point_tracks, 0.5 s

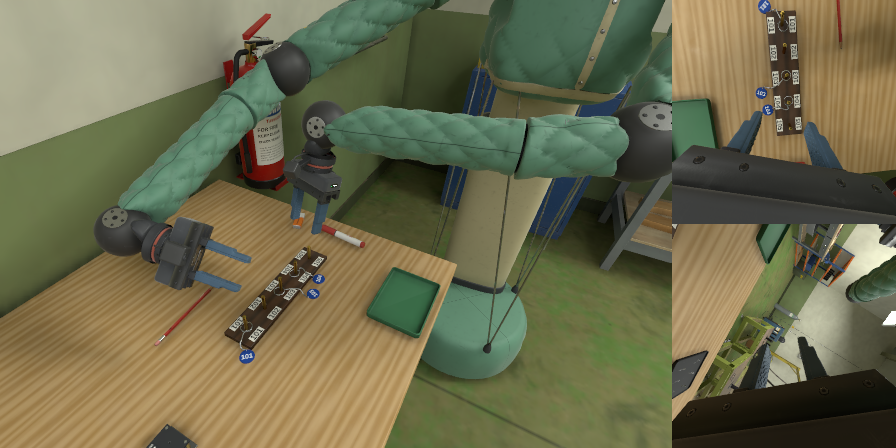R -163 80 596, 94 33 -7, 34 -94 4, 39. L -65 -7 774, -21 87 45, -70 -46 56, 59. Camera 640, 2 -78 -62
0: (171.0, 247.0, 0.604)
1: (230.7, 288.1, 0.595)
2: (243.0, 254.6, 0.597)
10: (315.3, 167.4, 0.720)
11: (293.3, 211.6, 0.796)
12: (317.2, 228.2, 0.752)

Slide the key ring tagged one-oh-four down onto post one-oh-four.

0: (170.9, 247.1, 0.604)
1: (230.6, 288.3, 0.595)
2: (242.9, 254.8, 0.597)
10: (320.0, 156.6, 0.709)
11: (297.6, 202.5, 0.786)
12: (322.1, 218.7, 0.741)
